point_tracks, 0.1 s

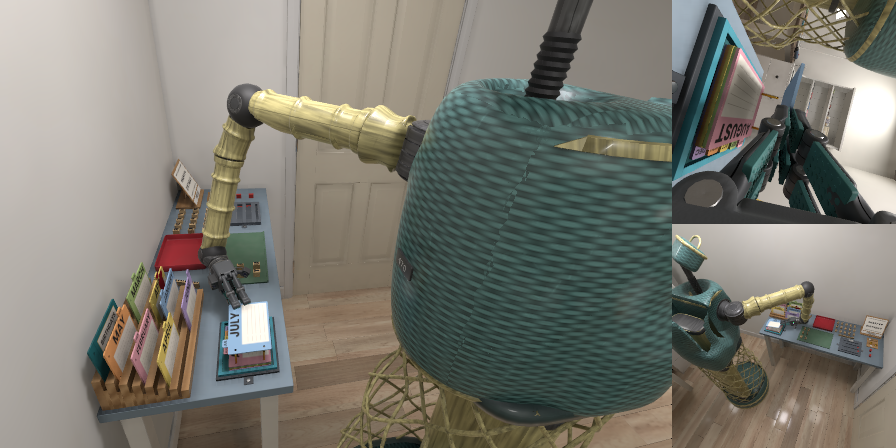R -271 224 980, 56 55 -62, 11 -79 -60, 3. Base. Camera 1596, 8 -86 -50
0: (223.7, 275.0, 1.054)
1: (239.4, 304.9, 0.987)
2: (238.9, 299.7, 0.973)
base: (0.000, 0.000, 0.000)

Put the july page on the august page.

0: (223.6, 276.2, 1.056)
1: (239.2, 305.9, 0.988)
2: (238.8, 301.3, 0.976)
